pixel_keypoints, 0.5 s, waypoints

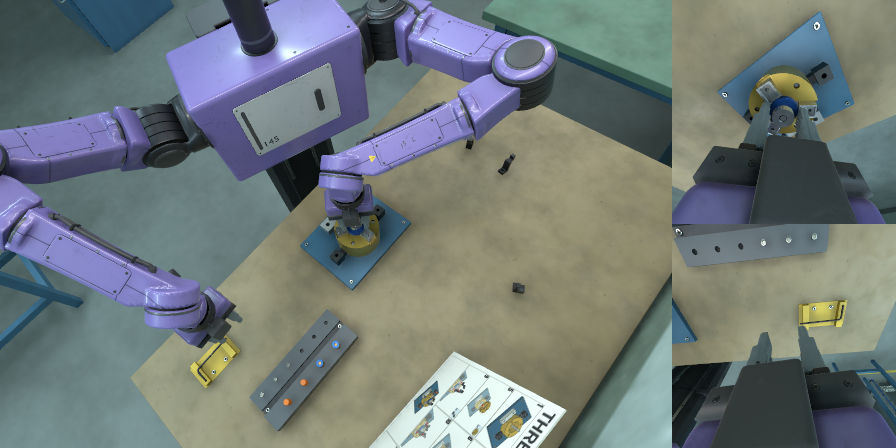R -221 207 796, 15 41 90, -60 76 -25, 40. L 42 -3 887, 15 42 90, -99 12 11, 39. Base. Camera 898, -15 -41 -90

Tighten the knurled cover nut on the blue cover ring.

R363634499400633499381670500 L511459500514514484520479516 B500500500
